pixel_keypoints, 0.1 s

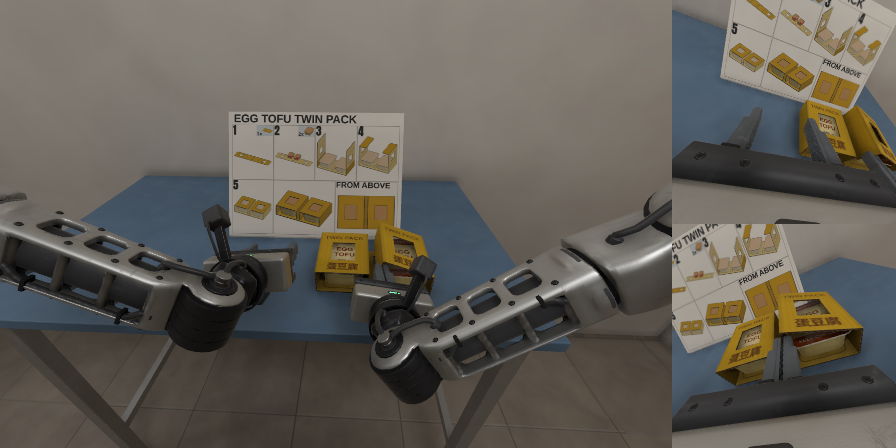R 81 86 509, 3 -32 95, 99 16 3, 2. L -108 45 488, 9 -20 98, 99 -6 -11, 60. Base. Camera 417, 0 -83 -55

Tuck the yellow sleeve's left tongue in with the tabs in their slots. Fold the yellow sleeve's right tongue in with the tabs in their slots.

R550639517538576515547578512 L408577500459536500414539500 B500500500
